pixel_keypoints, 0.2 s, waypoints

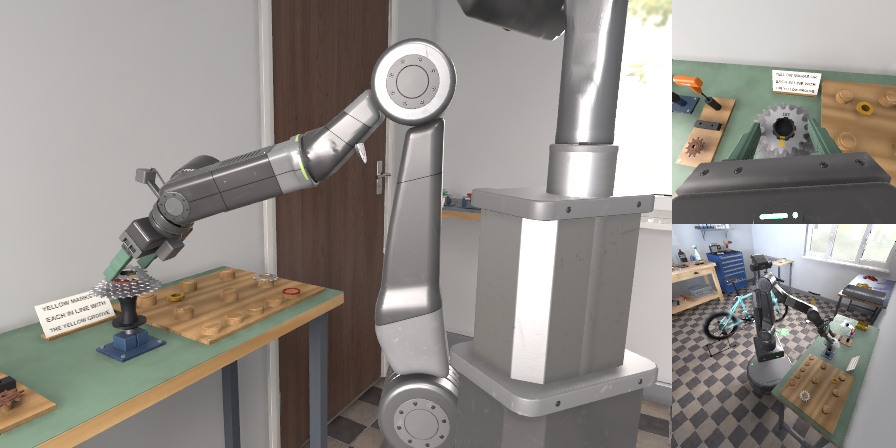R -365 75 859, -68 63 39, 36 -18 92, 67. Base. Camera 381, 0 -98 -19

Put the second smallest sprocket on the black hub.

R328498501275571507308554496 B500500500
